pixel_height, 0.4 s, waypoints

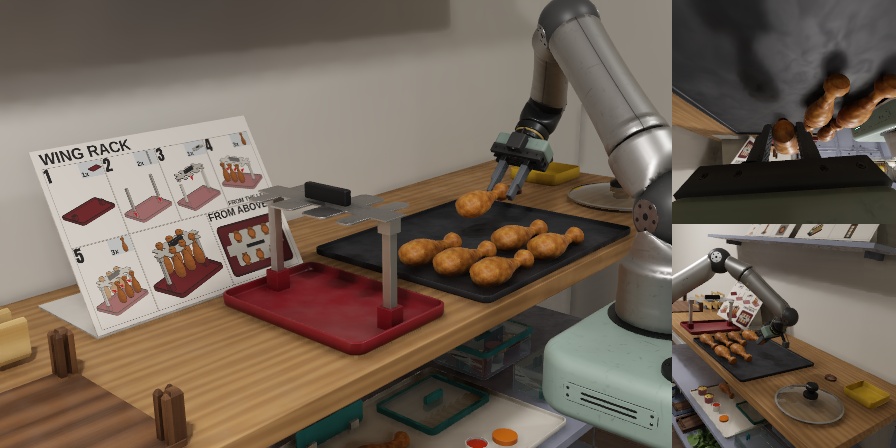R 318 424 1622, -50 70 -51, 76 7 -65, 33. Camera 514, -1 29 96, 100 3 0

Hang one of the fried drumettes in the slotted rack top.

R467155185538474501490
